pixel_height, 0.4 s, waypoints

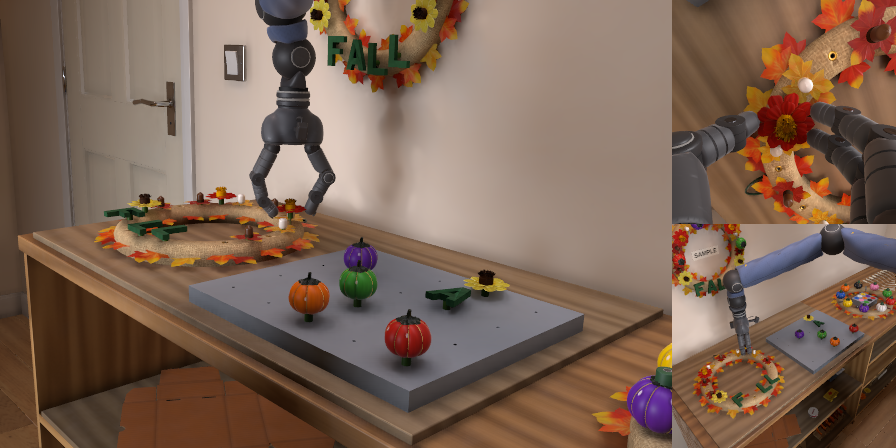R -74 286 1297, 0 100 -4, -98 -1 -21, 49, tips 0 -37 176, 15 36 178, -15 35 178. Camera 372, 1 24 97, 100 -3 0

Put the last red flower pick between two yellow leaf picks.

R290208078500500500498t500501500i500500501m500499500
